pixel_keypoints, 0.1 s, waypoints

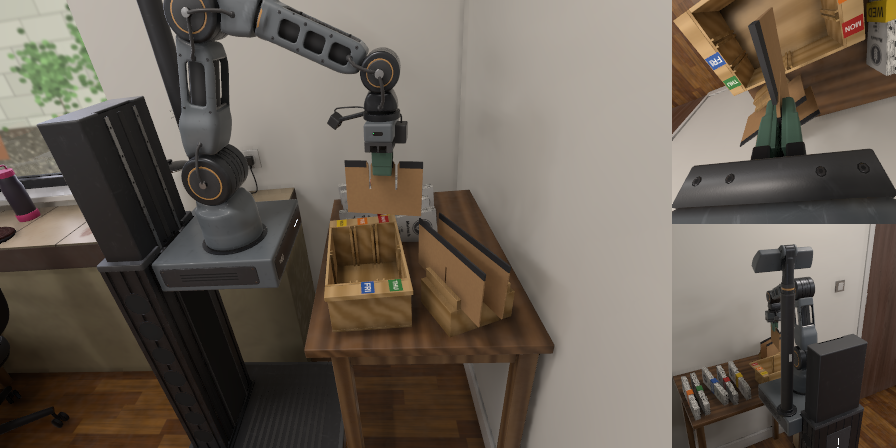R 96 -114 759, 8 86 50, 26 -50 82, 2. Base. Camera 606, -12 -87 -49

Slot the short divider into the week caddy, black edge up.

R521378544523463543523458536 B500500500
